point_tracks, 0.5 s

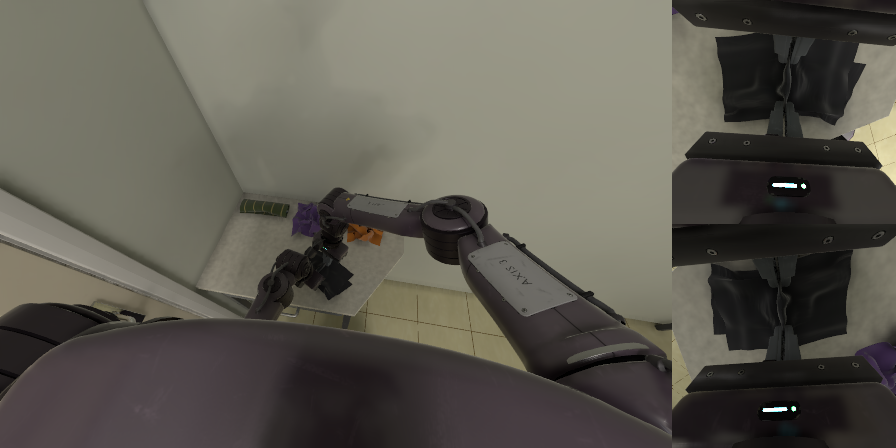R -31 131 787, -12 65 75, -78 -53 33, 3. L -78 179 756, 15 37 92, 77 53 -34, 3. Base. Head 9 57. Camera 1562, 0 -54 -84
0: (329.9, 240.2, 0.697)
1: (328.8, 262.3, 0.784)
2: (323.8, 258.5, 0.791)
10: (301.8, 270.0, 0.646)
11: (314.5, 278.3, 0.752)
12: (309.5, 274.1, 0.760)
base: (0.000, 0.000, 0.000)
head: (0.152, 0.998)

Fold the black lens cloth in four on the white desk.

0: (335.6, 234.5, 0.644)
1: (332.7, 258.8, 0.731)
2: (328.1, 254.3, 0.739)
10: (302.1, 262.3, 0.599)
11: (315.8, 273.1, 0.704)
12: (311.7, 268.8, 0.711)
